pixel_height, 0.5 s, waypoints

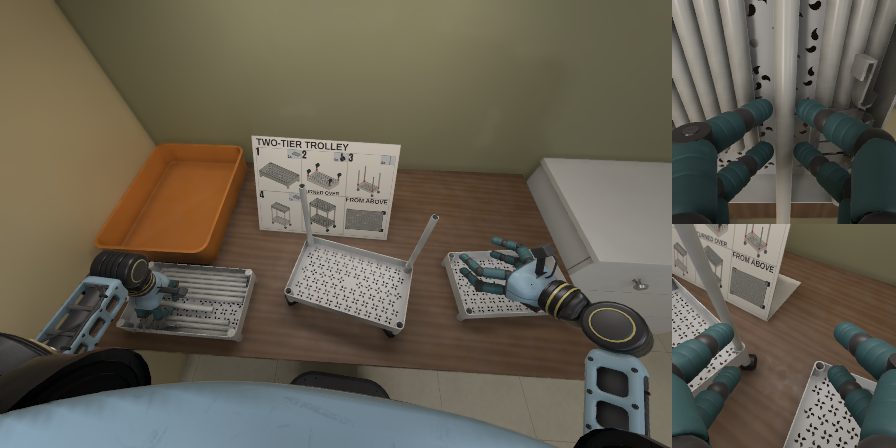R 309 504 255, -39 50 77, 89 -1 45, 70, tips 19 -43 131, 19 43 131, -19 43 131, -19 -43 131. L -447 689 216, -15 99 1, -9 0 -100, 15, tips 19 16 131, 19 -16 131, -19 -16 131, -19 15 131. Base. Head 8 56. Camera 748, 0 83 56, 100 0 0

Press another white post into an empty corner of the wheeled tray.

R481256244500500500499t500500500i500500500m500500500r500500500 L164302058500500500501t500500500i500501500m500501500r500500500
